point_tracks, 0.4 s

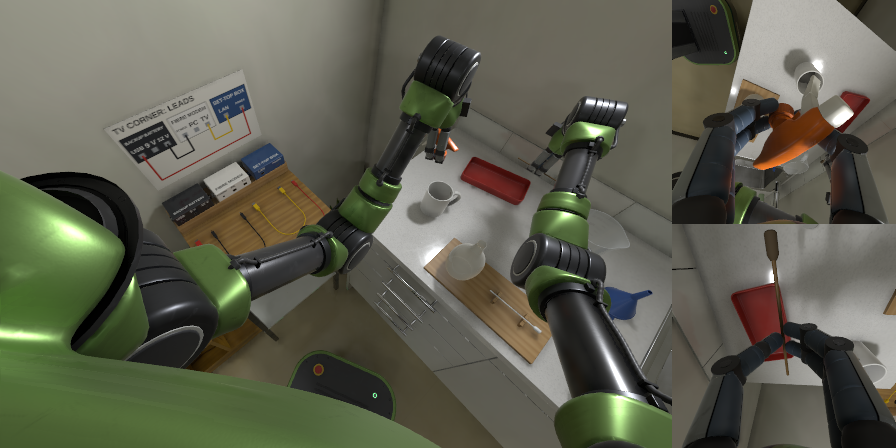R 570 -162 789, -2 45 89, -68 65 -34, 0, tips 0 -9 145, 12 7 147, -12 8 146. L 237 -170 644, 16 56 82, 45 -78 44, 18, tips 0 18 144, 12 -14 146, -12 -20 145. Base. Camera 772, 0 -52 -85
0: (568.3, 135.0, 0.682)
1: (537.4, 163.8, 0.792)
2: (534.4, 167.9, 0.786)
3: (0.000, -0.009, 0.145)
4: (0.012, 0.007, 0.147)
5: (-0.012, 0.008, 0.146)
10: (446.2, 102.6, 0.546)
11: (439.7, 144.4, 0.652)
12: (435.1, 155.2, 0.636)
13: (0.000, 0.018, 0.144)
14: (0.012, -0.014, 0.146)
15: (-0.012, -0.020, 0.145)
base: (0.000, 0.000, 0.000)

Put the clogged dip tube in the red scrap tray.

0: (568.6, 134.8, 0.679)
1: (537.7, 163.7, 0.790)
2: (534.6, 167.9, 0.783)
3: (0.000, -0.005, 0.144)
4: (0.012, 0.004, 0.145)
5: (-0.012, 0.005, 0.145)
10: (445.8, 102.7, 0.544)
11: (438.6, 146.7, 0.647)
12: (435.8, 153.2, 0.637)
13: (0.000, -0.007, 0.133)
14: (0.012, 0.000, 0.140)
15: (-0.012, 0.007, 0.133)
base: (0.060, 0.003, 0.110)
